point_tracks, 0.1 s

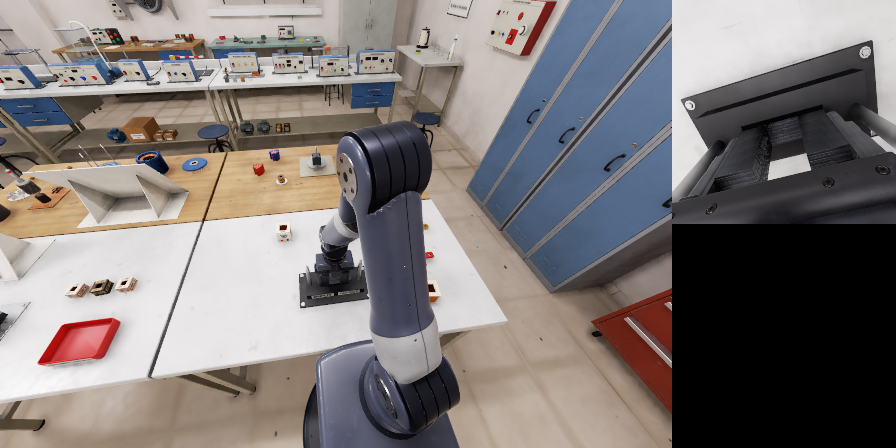R -5 181 762, -1 67 74, 99 -10 10, 94. Base. Head -8 48. Camera 750, 0 -67 -74
0: (333.4, 256.6, 0.672)
1: (316.7, 278.5, 0.756)
2: (349.9, 274.2, 0.767)
base: (0.000, 0.000, 0.000)
head: (-0.139, 0.836)

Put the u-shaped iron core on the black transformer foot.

0: (333.4, 257.7, 0.677)
1: (318.2, 279.2, 0.760)
2: (348.4, 275.3, 0.771)
